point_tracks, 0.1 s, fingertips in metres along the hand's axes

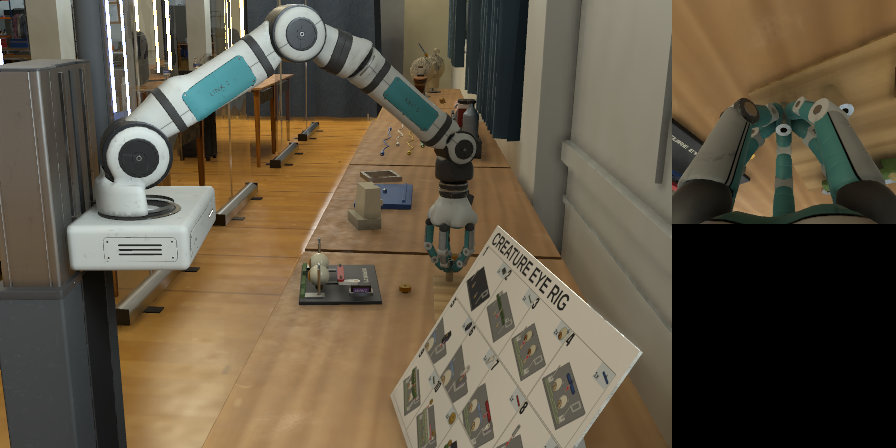R 242 84 1597, 0 96 27, 12 27 -96, 14, tips 0 -15 147, 15 -5 147, 9 12 147, -9 12 147, -15 -5 147. Base. Camera 551, 0 -96 -26
0: (451.6, 207.9, 1.564)
1: (447.0, 260.1, 1.613)
2: (451.2, 265.1, 1.581)
3 thumb: (0.000, -0.015, 0.147)
4 index: (0.015, -0.005, 0.147)
5 middle: (0.009, 0.012, 0.147)
6 ring: (-0.009, 0.012, 0.147)
7 little: (-0.015, -0.005, 0.147)
base: (0.000, 0.000, 0.000)

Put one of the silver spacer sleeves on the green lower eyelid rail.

0: (451.7, 207.9, 1.564)
1: (447.9, 261.1, 1.606)
2: (450.4, 264.1, 1.587)
3 thumb: (0.000, -0.006, 0.142)
4 index: (0.002, -0.001, 0.140)
5 middle: (0.001, 0.001, 0.139)
6 ring: (-0.001, 0.001, 0.139)
7 little: (-0.002, -0.001, 0.140)
